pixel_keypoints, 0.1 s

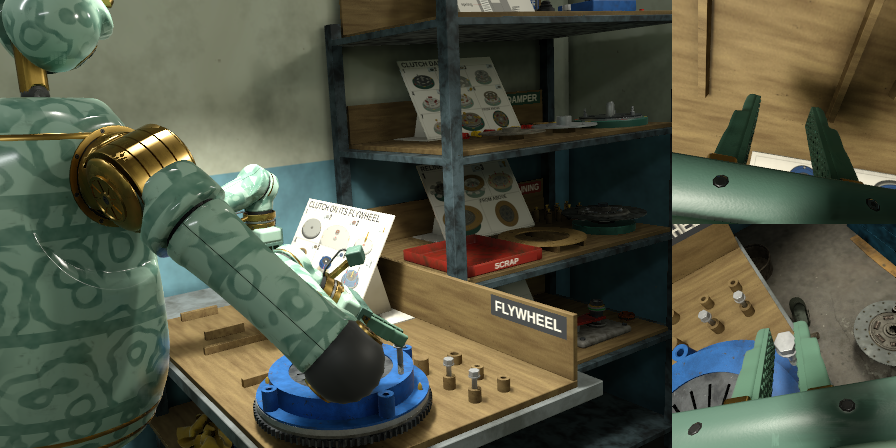R 95 177 1081, 84 48 25, 18 18 -97, 18. L -154 123 1480, 6 98 19, -50 -13 85, 40. Base. Camera 577, -7 -98 -19

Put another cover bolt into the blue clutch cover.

R479625489544674477546682493 L424502500 B500500500
